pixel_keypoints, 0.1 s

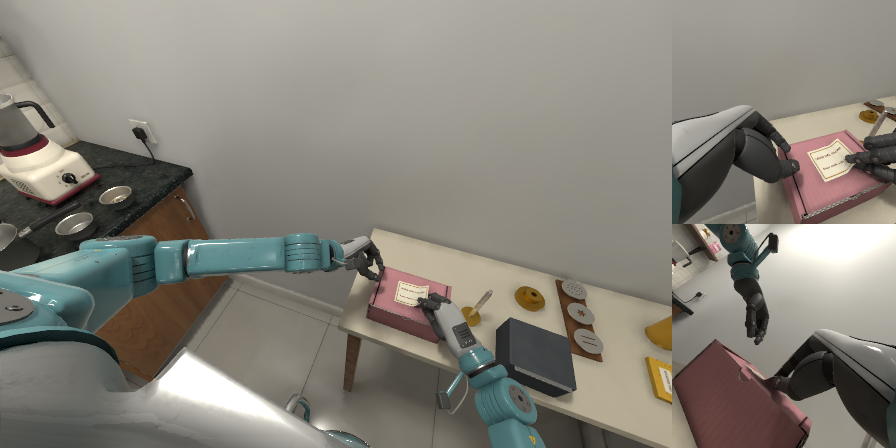R 199 180 611, -26 -16 95, -19 -96 -21, 0, tips 15 41 123, 17 50 125, 7 45 63. L 101 113 630, 61 68 41, -33 69 -65, 6, tips 15 -31 124, 15 -62 125, 6 -43 75. Base. Camera 1468, 0 -69 -73

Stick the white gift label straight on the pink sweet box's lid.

R622657500586621500585609500t505529485i506470483m500500500 L512520500540578496542561503t500500500i500499500m500500500 B500500500
